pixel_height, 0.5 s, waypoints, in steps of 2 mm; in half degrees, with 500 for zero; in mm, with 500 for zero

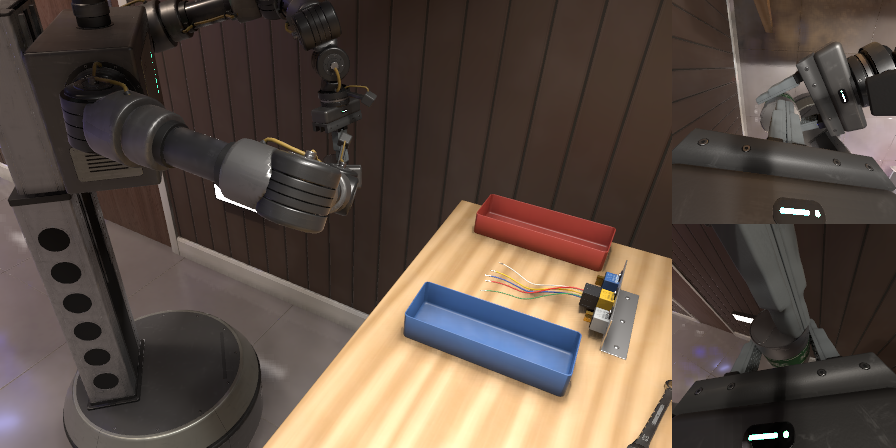R -2 583 1103, 0 34 94, 100 0 0, 58. L 12 534 1080, 12 98 -12, -68 0 -73, 0. Camera 1448, 0 55 83, 100 0 0

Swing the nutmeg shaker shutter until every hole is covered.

R335170432500500500492 L342155457500492500512
